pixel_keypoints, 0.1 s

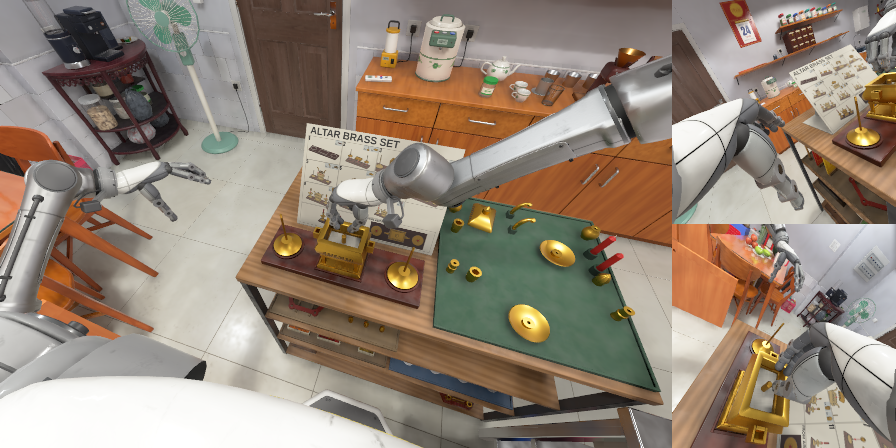R 21 2 614, -8 60 79, -87 -43 24, 15, tips 16 35 134, 25 67 135, 7 66 136, -11 44 71. L -373 -65 670, 44 47 77, -55 81 -18, 104, tips 9 10 133, 25 -112 135, 6 -113 135, -11 -113 131. Base. Camera 656, 0 -63 -78

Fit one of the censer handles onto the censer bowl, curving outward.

R516440484518502485502490489t499496500i500503500m500504499r500500500 L306416500
